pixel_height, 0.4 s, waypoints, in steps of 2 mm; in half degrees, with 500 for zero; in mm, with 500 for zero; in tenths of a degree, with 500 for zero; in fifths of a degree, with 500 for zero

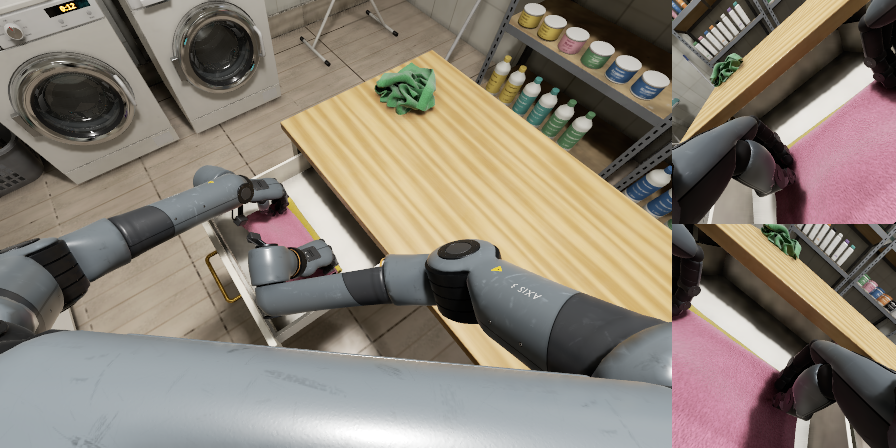R -52 761 291, -1 100 1, 82 0 57, 5, tips 17 36 124, 24 58 125, 6 58 124, -14 58 121. L -167 763 451, 0 100 0, -82 0 -58, 5, tips 17 -36 124, 24 -58 124, 6 -58 125, -14 -58 121. Base. Head 5 62. Camera 1482, 0 88 47, 100 0 0

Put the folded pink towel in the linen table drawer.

R314264357500500500499t500500500i500500500m500500500r500500500 L276211355500500500499t500500500i500500500m500500499r500500500 B500500500 E499500
